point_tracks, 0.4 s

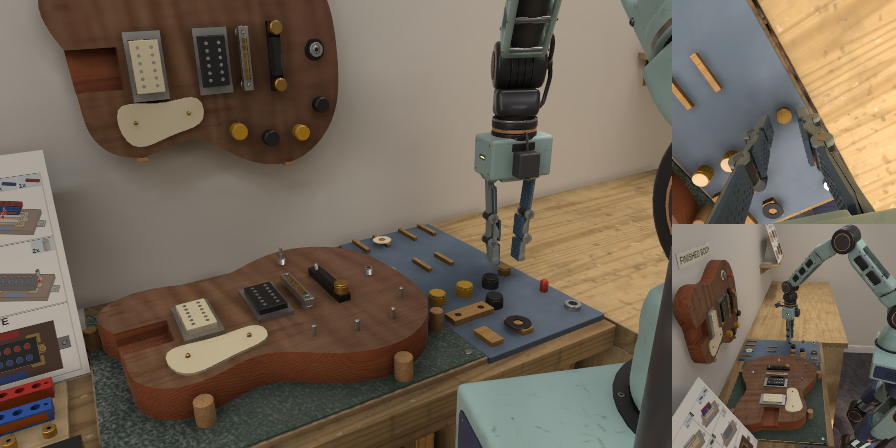R 270 38 855, 5 93 36, 98 -12 17, 30. Base. Camera 412, -5 -93 -36
0: (509.9, 173.8, 0.812)
1: (490.2, 248.6, 0.851)
2: (519.4, 244.7, 0.860)
base: (0.000, 0.000, 0.000)

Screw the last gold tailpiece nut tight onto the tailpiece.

0: (509.2, 183.5, 0.818)
1: (489.7, 257.4, 0.857)
2: (518.7, 253.4, 0.865)
